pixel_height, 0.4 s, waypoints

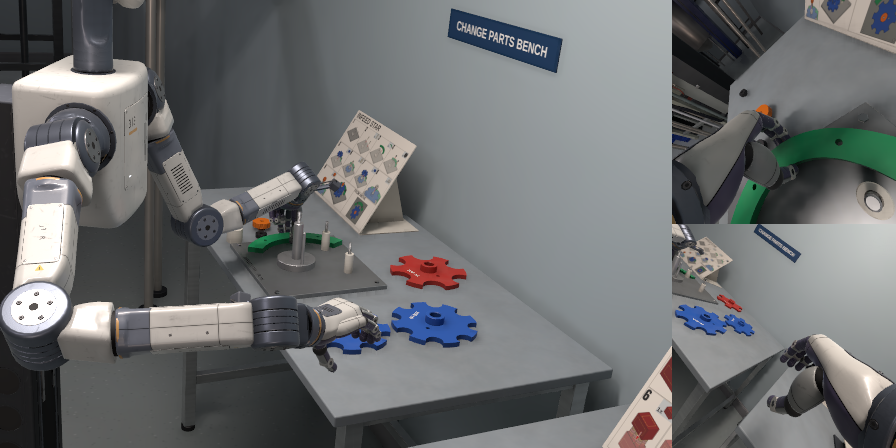R 71 674 1220, 33 86 38, 56 -50 65, 56, tips 15 11 125, 21 82 126, 4 82 125, -12 83 122, -27 85 109. L -58 860 2167, 0 100 0, 41 0 -91, 34, tips 15 -22 124, 24 -71 125, 6 -71 125, -10 -40 58, -21 -40 53. Base. Camera 887, 3 35 94, 100 -8 0

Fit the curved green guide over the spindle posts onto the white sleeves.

R344347213t500500500i500500500r500500500l500500499 L291213091500510500485t501479494i498511497m500510497r499499498l500499498
